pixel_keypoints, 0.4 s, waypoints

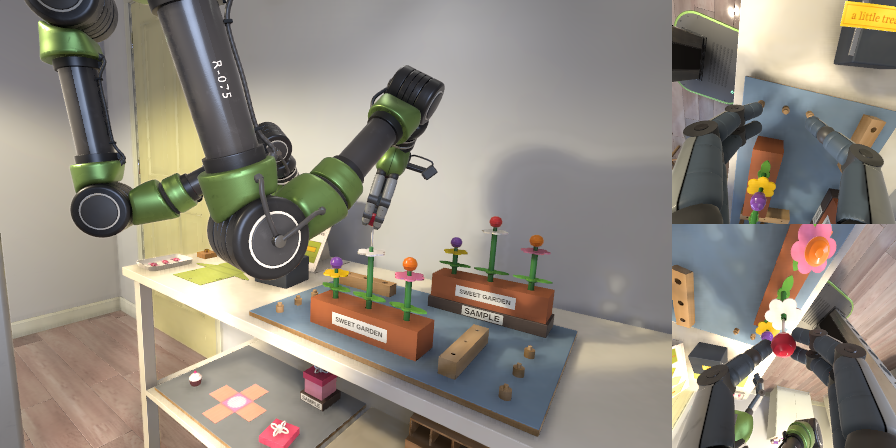R 71 -12 729, -29 94 20, -13 17 -98, 18, tips 0 -20 145, 12 17 147, -12 13 147. L -122 41 900, -10 98 20, 51 -12 85, 47, tips 0 33 145, 12 -31 147, -12 -32 147. Camera 1114, 3 -99 -16

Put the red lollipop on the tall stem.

R556409503535498493535500513t500504499i500496499m500497499 L452450500458521503438527496t500500500i500500500m500500500
